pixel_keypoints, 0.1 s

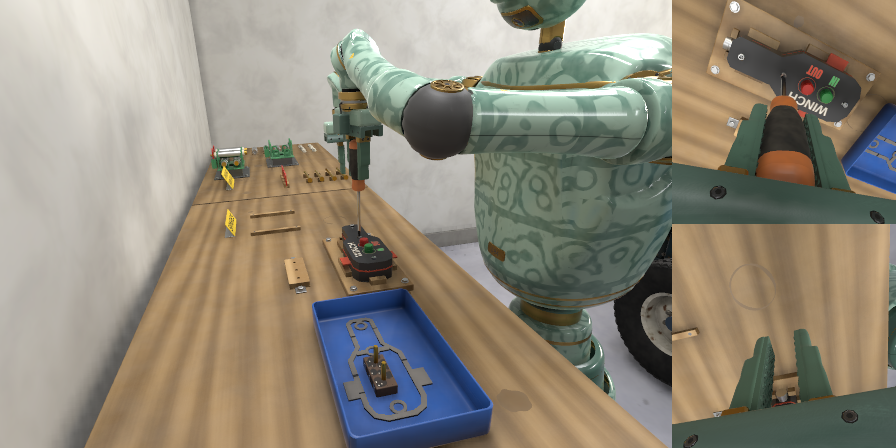R 32 -146 1019, 5 93 35, 98 -12 18, 18. L 45 -104 770, 4 94 35, 41 30 -86, 29. Base. Camera 375, -5 -93 -35

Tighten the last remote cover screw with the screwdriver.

R509346500 L520326500524421516519418484 B500500500
